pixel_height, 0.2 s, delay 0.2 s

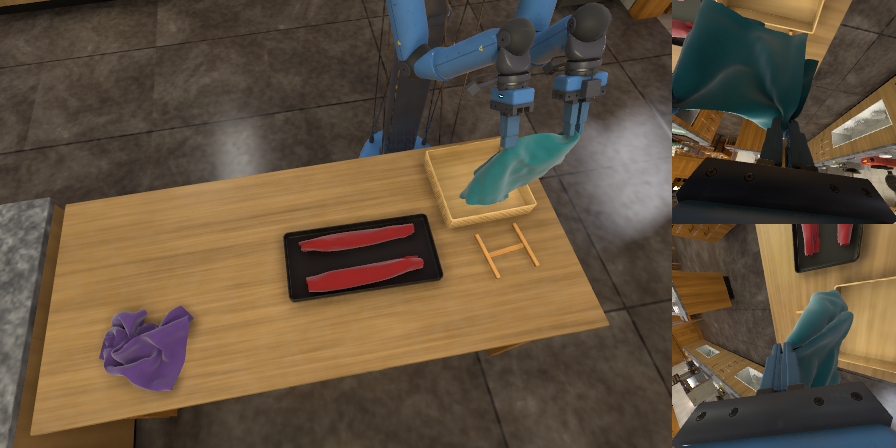R 391 736 573, 11 79 -61, -18 62 77, 2. L 545 727 602, 11 79 -60, 98 0 18, 11. Base. Camera 1121, -2 90 44, 100 2 0

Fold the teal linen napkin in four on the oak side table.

R507141385500500500501 L572128394500500500497 B500500500
